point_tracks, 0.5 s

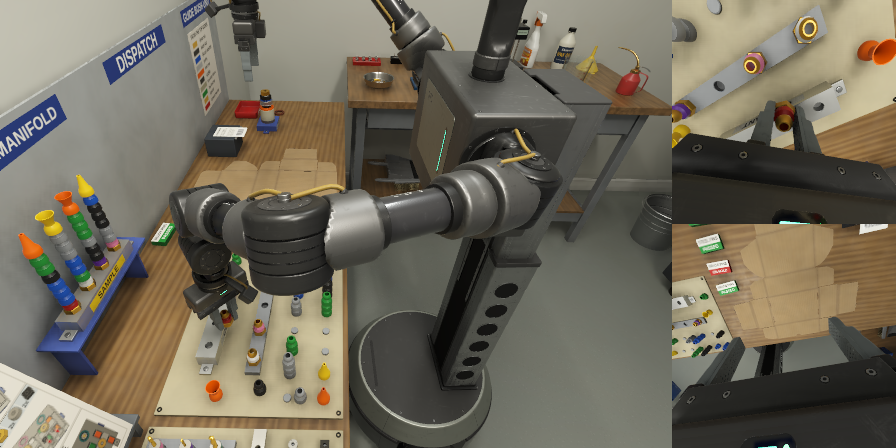R -222 -410 984, -2 76 65, -4 -65 76, 110. L -230 197 780, -2 76 65, -68 47 -56, 24. Base. Camera 726, 2 -76 -65
0: (244.4, 16.3, 0.906)
1: (247.1, 76.0, 0.935)
2: (253.8, 59.5, 1.033)
10: (213.8, 279.7, 0.701)
11: (216.0, 324.1, 0.767)
12: (233.7, 311.4, 0.792)
base: (0.000, 0.000, 0.000)

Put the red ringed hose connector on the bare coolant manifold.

0: (244.5, 16.3, 0.906)
1: (247.3, 76.0, 0.935)
2: (253.9, 59.5, 1.034)
10: (190.5, 295.9, 0.671)
11: (203.9, 341.8, 0.735)
12: (204.4, 326.6, 0.762)
